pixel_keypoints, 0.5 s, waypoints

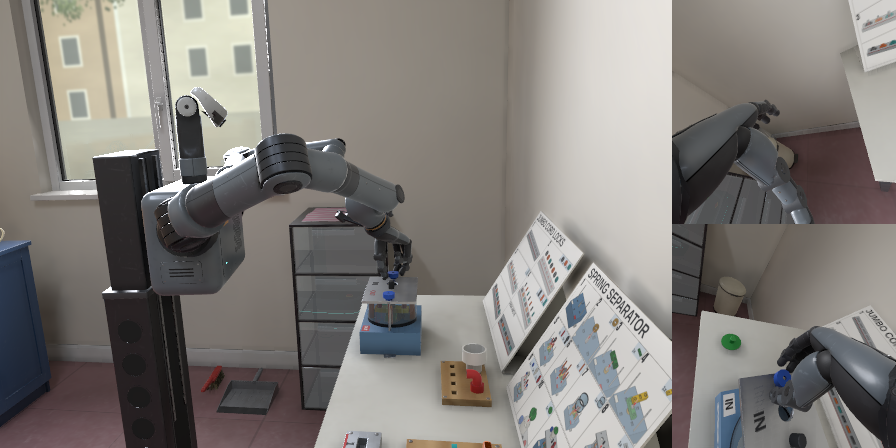R 143 121 1385, 6 98 21, 76 -18 63, 34, tips 17 22 124, 26 71 125, 6 72 125, -13 40 66. L 96 -15 1715, 5 97 22, -94 13 -33, 96, tips 17 32 109, 31 -126 110, 6 -127 111, -20 -126 107. Base. Camera 573, -5 -98 -22

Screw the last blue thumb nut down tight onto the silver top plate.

R554502498547574496563566501t500500500i500500500m500500500r500501500 L528436500512495500546488500t500500500i500500500m500500500r500500500 B500500500
